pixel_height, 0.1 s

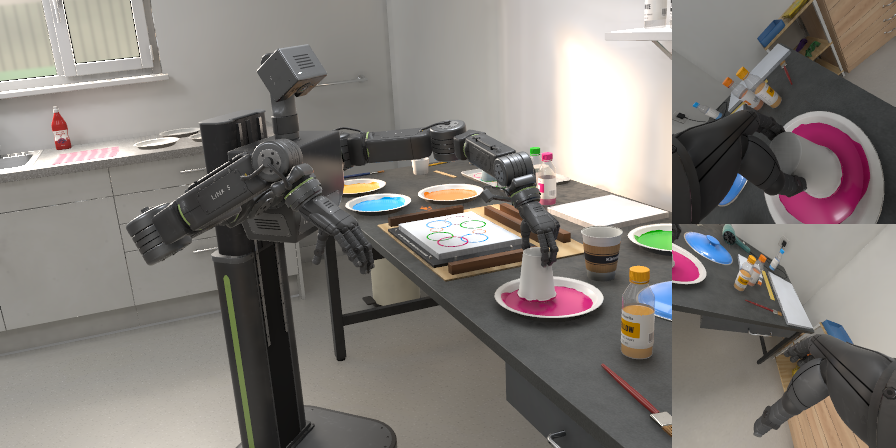R -27 393 1075, 0 100 0, 88 0 -48, 81, tips 13 -10 103, 18 89 104, 3 90 105, -11 90 102, -24 88 86. L 385 537 1390, 0 100 1, -37 0 93, 53, tips 13 -7 104, 20 -72 105, 5 -72 105, -9 -36 47, -18 -35 43. Base. Camera 645, -3 29 96, 100 9 0

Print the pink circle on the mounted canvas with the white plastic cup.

R341261252 L534240140500500500485t501479497i499512500m500509499r500501500l500500500 B500500500
